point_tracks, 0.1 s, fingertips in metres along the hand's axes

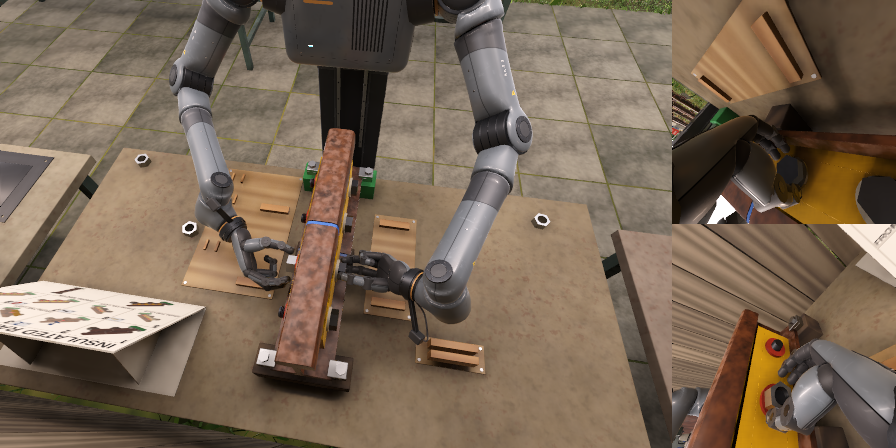R -110 88 739, 99 13 -9, -15 98 -13, 47, tips 17 15 124, 26 78 125, 6 78 125, -13 40 67. L 22 101 734, -99 -13 8, -11 25 -96, 46, tips 17 -16 123, 26 -78 125, 6 -79 125, -13 -40 66. Base. Camera 795, 0 -51 -86
0: (231.2, 255.9, 0.749)
1: (286.8, 248.6, 0.743)
2: (281.8, 279.1, 0.735)
3 thumb: (0.017, 0.015, 0.124)
4 index: (0.026, 0.078, 0.125)
5 middle: (0.006, 0.078, 0.125)
6 ring: (-0.013, 0.040, 0.067)
10: (400.9, 277.8, 0.724)
11: (343.7, 275.8, 0.702)
12: (346.3, 264.1, 0.766)
13 thumb: (0.017, -0.016, 0.123)
14 index: (0.026, -0.078, 0.125)
15 middle: (0.006, -0.079, 0.125)
16 ring: (-0.013, -0.040, 0.066)
base: (0.000, 0.000, 0.000)

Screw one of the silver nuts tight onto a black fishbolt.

0: (231.5, 255.8, 0.749)
1: (287.1, 248.3, 0.743)
2: (282.2, 279.0, 0.735)
4 index: (0.027, 0.078, 0.125)
10: (400.9, 277.9, 0.725)
11: (343.7, 275.7, 0.702)
12: (346.2, 264.3, 0.766)
14 index: (0.027, -0.078, 0.125)
15 middle: (0.006, -0.079, 0.124)
16 ring: (-0.013, -0.040, 0.065)
base: (0.000, 0.000, 0.001)
